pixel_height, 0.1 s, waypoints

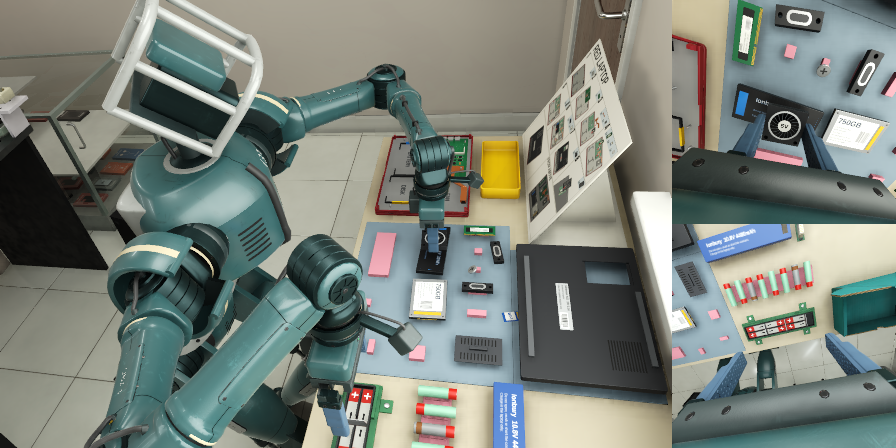R -74 612 390, -1 100 0, -21 0 -98, 110. L 86 804 845, 0 100 0, -16 0 -99, 51. Base. Camera 866, -10 66 75, 99 15 0

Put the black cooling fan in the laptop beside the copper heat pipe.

R349382254500500499500 L438211061500502500495
